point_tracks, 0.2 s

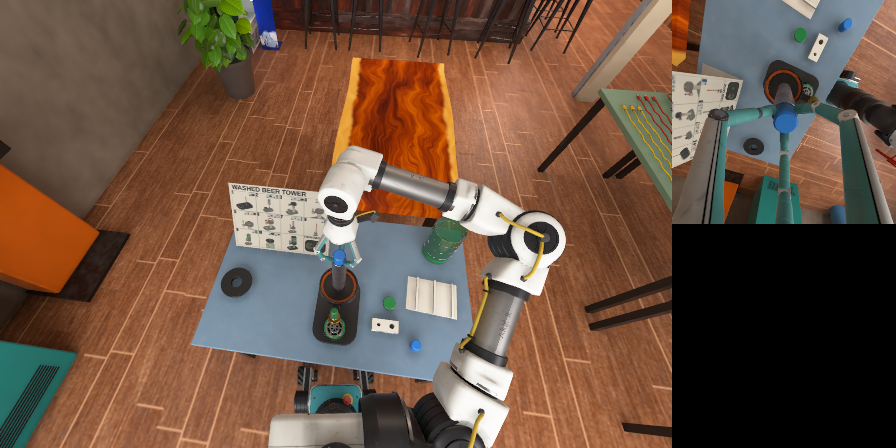R 11 91 768, 0 53 85, -25 82 -52, 31, tips 0 -19 199, 20 12 199, -20 13 199. Base. Camera 1114, 0 -53 -85
0: (339.4, 234.2, 0.667)
1: (340.9, 247.6, 0.782)
2: (336.5, 263.9, 0.755)
3: (0.000, -0.019, 0.199)
4: (0.020, 0.012, 0.199)
5: (-0.020, 0.013, 0.199)
base: (0.000, 0.000, 0.000)

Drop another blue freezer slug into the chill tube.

0: (339.5, 233.1, 0.663)
1: (341.1, 246.4, 0.778)
2: (336.5, 263.4, 0.750)
3: (0.000, -0.021, 0.199)
4: (0.020, 0.013, 0.199)
5: (-0.021, 0.013, 0.199)
